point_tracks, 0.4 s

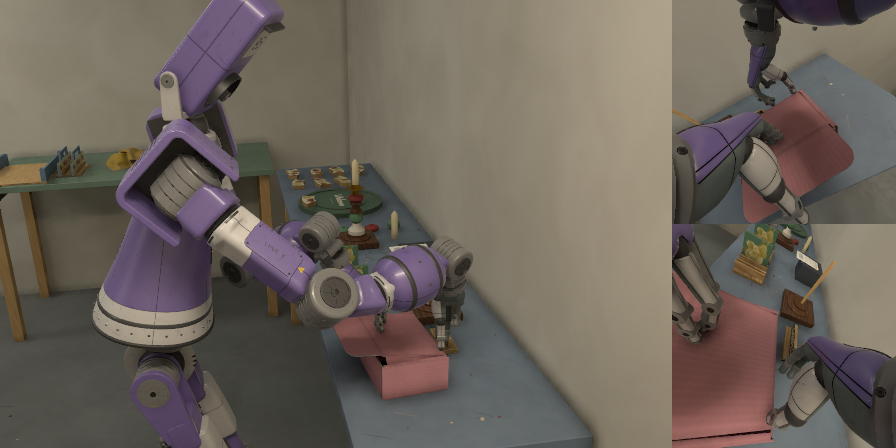R 230 250 1455, -2 99 10, 20 -9 97, 56, tips 15 11 125, 23 82 126, 6 82 125, -10 41 66. L 41 219 1455, -15 97 19, -96 -10 -25, 96, tips 15 12 123, 21 -106 124, 4 -107 125, -12 -107 121. Base. Camera 1624, -3 -94 -34
0: (442.7, 283.7, 1.443)
1: (439.9, 342.8, 1.418)
2: (441.6, 333.7, 1.492)
3: (0.015, 0.011, 0.125)
4: (0.023, 0.082, 0.126)
5: (0.006, 0.082, 0.125)
6: (-0.010, 0.041, 0.066)
10: (362.3, 271.1, 1.432)
11: (328.0, 322.4, 1.440)
12: (379.0, 325.5, 1.469)
13: (0.015, 0.012, 0.123)
14: (0.021, -0.106, 0.124)
15: (0.004, -0.107, 0.125)
16: (-0.012, -0.107, 0.121)
base: (0.000, 0.000, 0.000)

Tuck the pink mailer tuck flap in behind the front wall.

0: (440.0, 284.6, 1.445)
1: (438.0, 343.7, 1.420)
2: (439.0, 334.4, 1.495)
5: (0.006, 0.083, 0.125)
6: (-0.010, 0.040, 0.066)
10: (366.9, 277.2, 1.437)
11: (337.4, 330.9, 1.447)
12: (388.2, 329.0, 1.477)
15: (0.005, -0.108, 0.126)
16: (-0.012, -0.106, 0.121)
